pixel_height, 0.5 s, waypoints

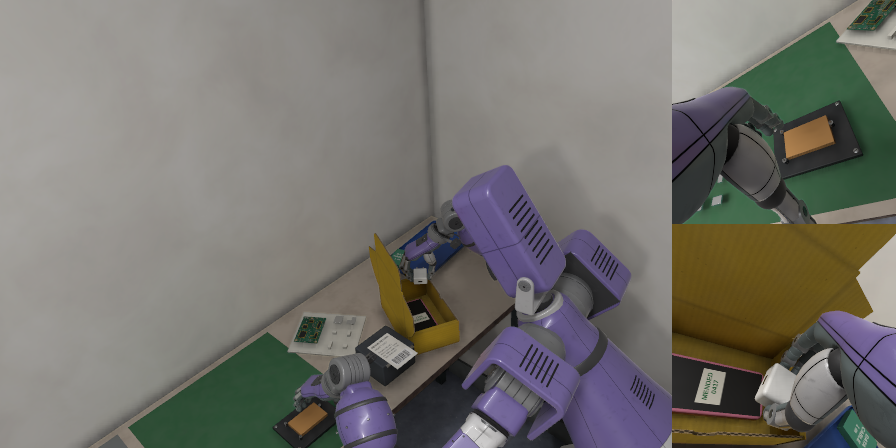R 96 1167 1455, 0 100 1, -100 0 8, 35, tips 15 21 124, 21 70 126, 4 70 125, -13 70 122. L -177 1176 1002, 0 100 0, 82 0 -57, 96, tips 15 12 123, 21 -106 124, 4 -106 125, -13 -107 122. Base. Camera 1291, -7 55 83, 99 13 0

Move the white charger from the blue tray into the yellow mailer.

R423300110499459500485t500523494i500486497m500493498r500497499 L325409114
